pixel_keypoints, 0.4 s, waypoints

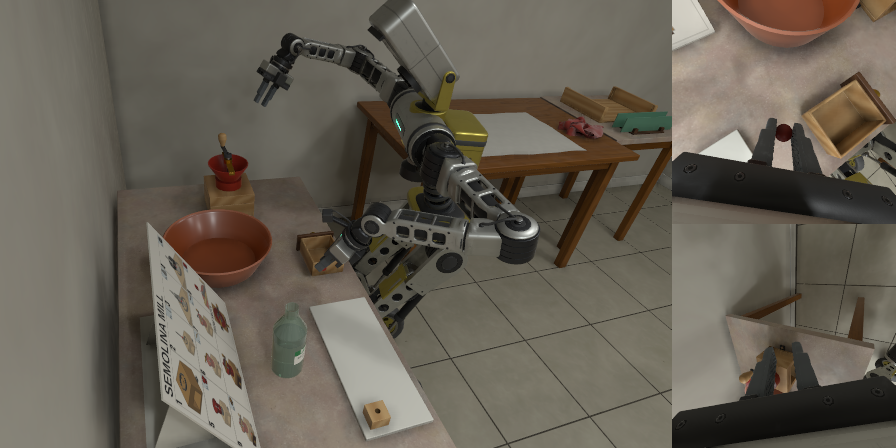R -250 -412 1606, -53 82 22, 65 22 73, 22. L -32 96 1190, -58 51 63, 42 -48 77, 20. Base. Camera 856, 12 -81 -57

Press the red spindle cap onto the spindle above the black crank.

R443268500 L481449543458485533454490547 B500500500
